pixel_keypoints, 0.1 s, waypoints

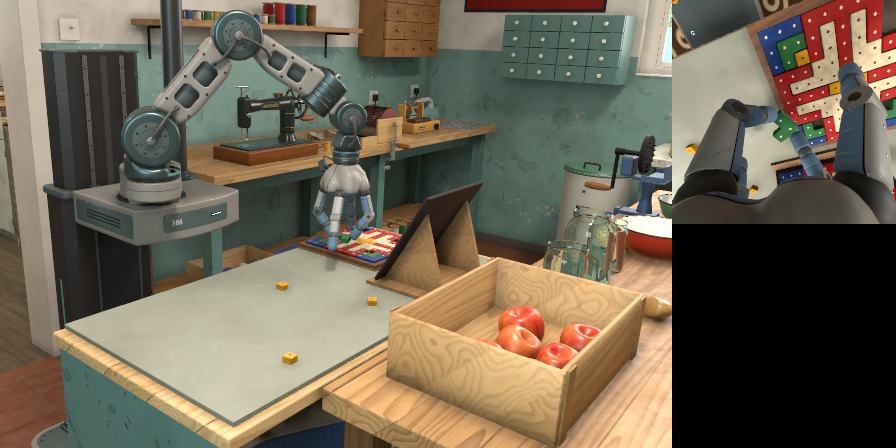R 15 17 1470, -4 96 28, 97 10 -21, 32, tips 0 -25 157, 97 0 156, 0 26 157, -98 0 156. Base. Camera 507, 3 -96 -28

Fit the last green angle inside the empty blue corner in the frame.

R512426534503500528518500537t500506497i500500500m500491496r500500500 B500500500
